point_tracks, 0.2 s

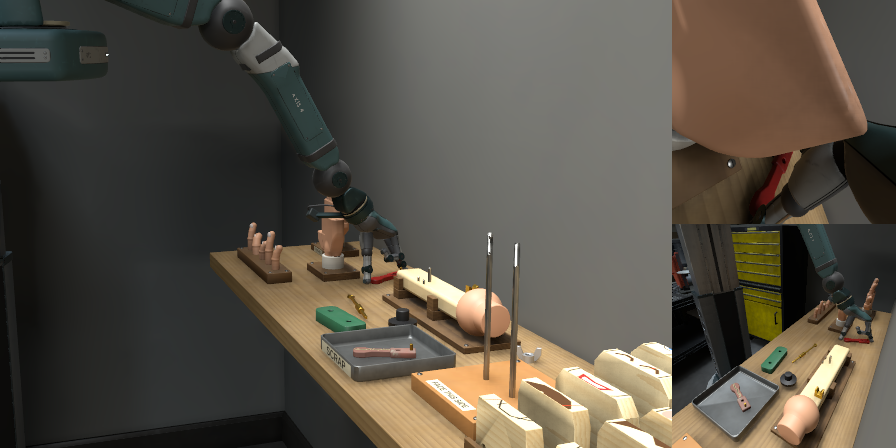R 104 100 1844, 19 98 -1, 72 -13 68, 71, tips 15 -12 123, 15 104 124, 7 44 74. Camera 458, 0 -98 -19
0: (374.7, 214.5, 1.845)
1: (370.7, 276.4, 1.813)
2: (401.0, 268.7, 1.875)
3: (0.015, -0.012, 0.123)
4: (0.015, 0.104, 0.124)
5: (0.007, 0.044, 0.074)

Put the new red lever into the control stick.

0: (374.7, 214.4, 1.845)
1: (374.0, 275.5, 1.819)
2: (398.0, 269.4, 1.869)
3: (0.015, -0.006, 0.124)
4: (0.015, 0.098, 0.125)
5: (0.007, 0.043, 0.073)
